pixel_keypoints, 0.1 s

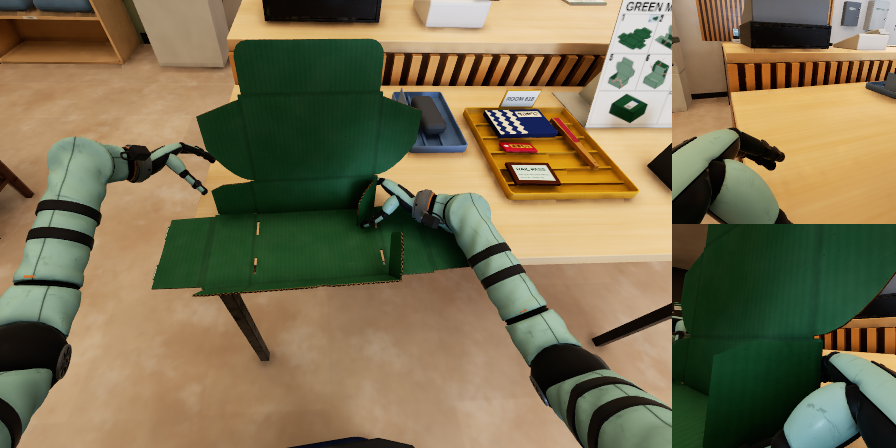R 49 -38 636, -85 40 35, -33 -91 24, 78, tips 29 -4 103, 18 87 104, 3 86 105. L -267 -106 631, 70 40 59, 6 79 -61, 81, tips 13 11 103, 18 -88 105, 3 -90 105. Base. Head -8 39. Camera 1274, 3 -61 -79

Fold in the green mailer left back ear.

R573439507528506513513446507t479502501i501500500m500500500 L318378513375449507383400507t500500501i500499500m501501501 B500500500 E501500
